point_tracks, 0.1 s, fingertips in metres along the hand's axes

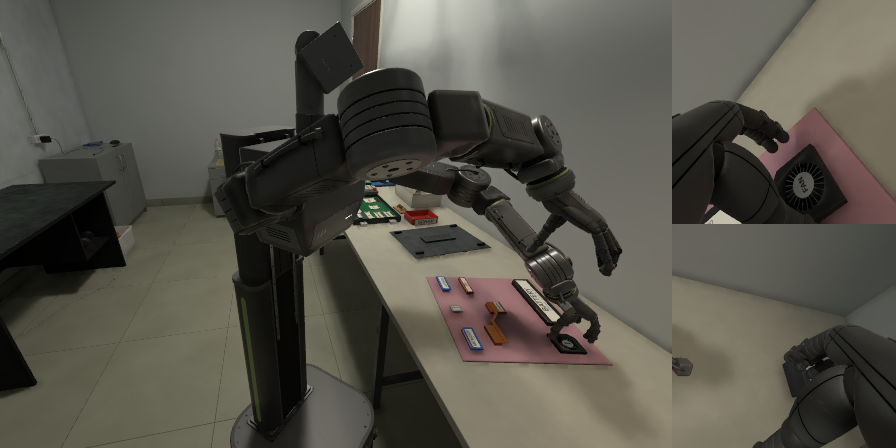R 388 53 513, -1 91 41, 84 23 -49, 81, tips 13 -10 103, 18 89 104, 3 90 105, -11 90 102, -24 88 86. L 557 266 724, -1 91 41, -100 -3 3, 71, tips 13 3 105, 20 -81 105, 5 -81 106, -8 -34 55, -18 -33 50. Base. Camera 572, 1 -91 -41
0: (591.0, 186.1, 0.464)
1: (531.0, 246.7, 0.538)
2: (603.6, 263.6, 0.489)
3 thumb: (0.013, -0.010, 0.103)
4 index: (0.018, 0.089, 0.104)
5 middle: (0.003, 0.090, 0.105)
6 ring: (-0.011, 0.090, 0.102)
7 little: (-0.024, 0.088, 0.086)
10: (587.9, 293.7, 0.675)
11: (550.4, 334.2, 0.725)
12: (589.9, 335.9, 0.722)
13 thumb: (0.013, 0.003, 0.105)
14 index: (0.020, -0.081, 0.105)
15 middle: (0.005, -0.081, 0.106)
16 ring: (-0.008, -0.034, 0.055)
17 little: (-0.018, -0.033, 0.050)
base: (0.000, 0.000, 0.000)

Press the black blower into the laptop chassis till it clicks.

0: (590.9, 186.0, 0.464)
1: (530.9, 246.7, 0.538)
2: (603.5, 263.5, 0.489)
10: (585.0, 299.1, 0.681)
11: (547.8, 338.8, 0.732)
12: (587.1, 340.6, 0.728)
17 little: (-0.017, -0.033, 0.050)
base: (0.000, 0.000, -0.001)
